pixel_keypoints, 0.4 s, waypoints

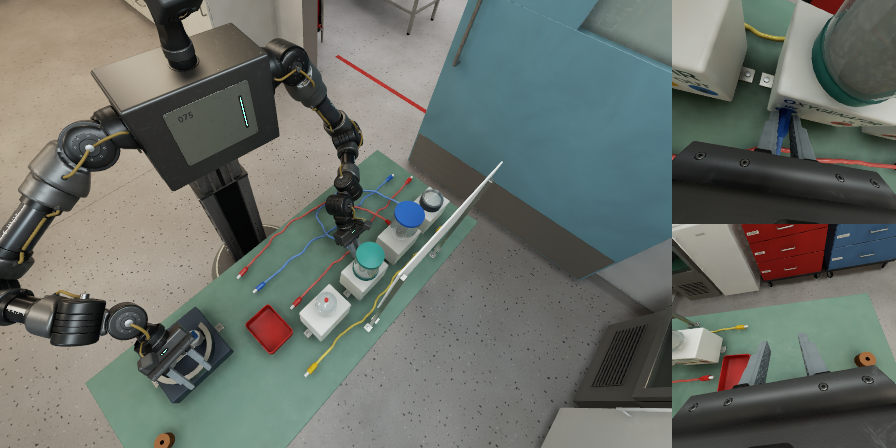R -329 357 739, 56 74 38, -60 68 -43, 40. L 78 106 1133, 31 81 50, -68 56 -48, 16. Base. Camera 1077, 6 -50 -87

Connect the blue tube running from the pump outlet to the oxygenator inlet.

R324681499372709500353742500 L513506495521548498524543492 B500500500
